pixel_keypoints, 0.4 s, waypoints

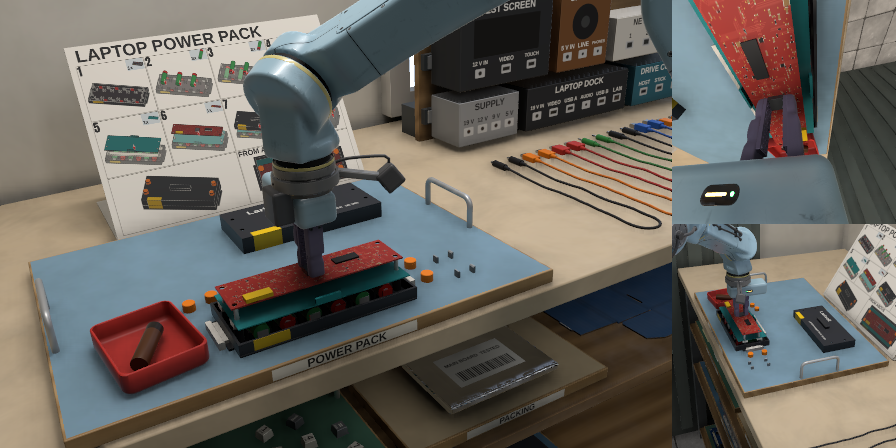R -25 42 723, 7 91 41, 45 34 -82, 15. Base. Camera 416, -6 -91 -42

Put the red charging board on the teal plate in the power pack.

R468418508474566499481578516 B500500500
